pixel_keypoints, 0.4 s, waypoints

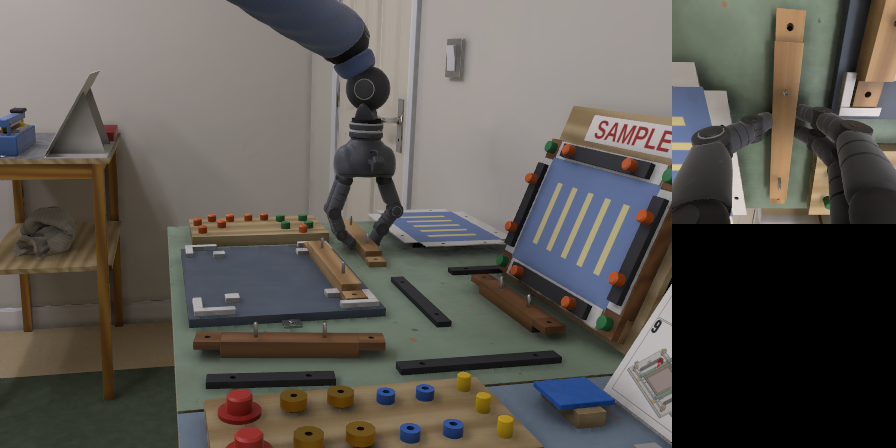R 47 22 1293, -3 97 22, -98 1 -19, 25, tips 0 -25 176, 15 22 178, -15 22 178. Base. Camera 339, 3 -97 -23

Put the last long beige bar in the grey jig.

R528386493533484492518484494t500517494i500488496m500487496 B500500500
